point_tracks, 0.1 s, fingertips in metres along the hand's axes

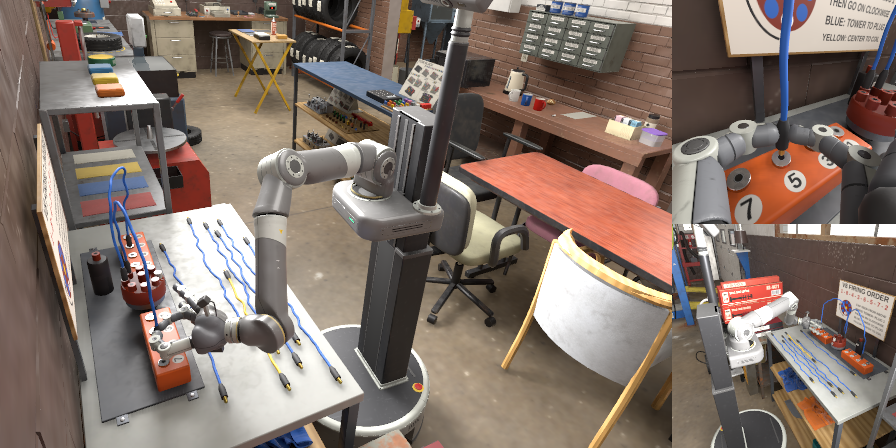R -424 251 1084, -100 3 9, 6 -50 86, 8, tips 0 -17 157, 30 126 156, 0 14 159, -30 126 155. Base. Camera 904, 7 -86 -50
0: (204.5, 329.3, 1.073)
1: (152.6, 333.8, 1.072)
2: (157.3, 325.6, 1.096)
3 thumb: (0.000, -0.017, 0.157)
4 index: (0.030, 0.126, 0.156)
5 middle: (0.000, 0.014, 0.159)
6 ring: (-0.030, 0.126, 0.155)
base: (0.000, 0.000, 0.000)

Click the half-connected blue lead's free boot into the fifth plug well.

0: (204.5, 331.4, 1.075)
1: (153.5, 334.3, 1.078)
2: (157.0, 328.4, 1.095)
3 thumb: (0.000, -0.003, 0.149)
5 middle: (0.000, -0.010, 0.145)
6 ring: (-0.030, 0.126, 0.156)
